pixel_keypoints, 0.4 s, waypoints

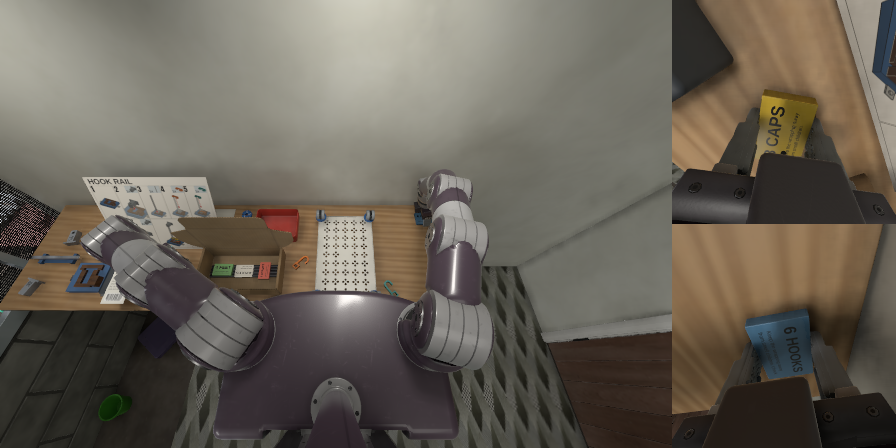R 381 -27 1039, 25 47 85, -4 -87 49, 53. L -607 168 930, 1 50 86, 63 -67 39, 48. Base. Head 0 60. Camera 904, 0 -50 -87

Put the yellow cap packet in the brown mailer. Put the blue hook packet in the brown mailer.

R587454434587489443584470438 L312534418341547426328565428 B500500500
